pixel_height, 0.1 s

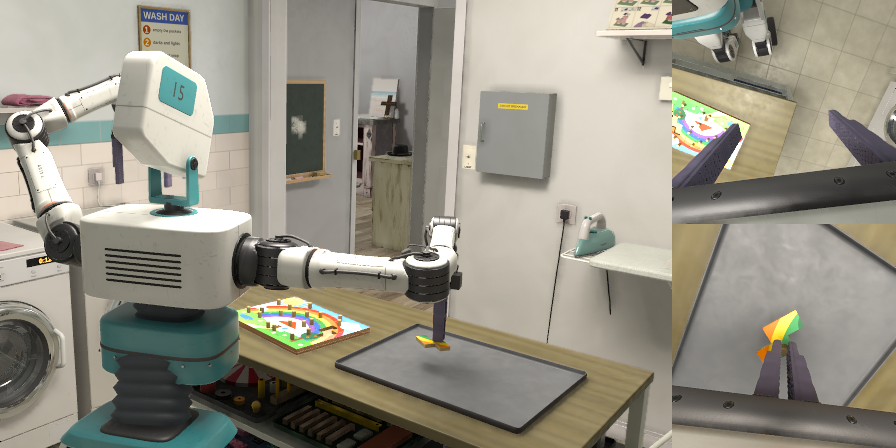R 258 611 1585, 0 100 0, 34 0 94, 9. L -494 291 1818, 0 100 0, -97 0 26, 128. Base. Camera 697, 0 21 98, 100 -2 0

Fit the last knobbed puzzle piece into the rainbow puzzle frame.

R428332086500482500491 L143180406 B500500500
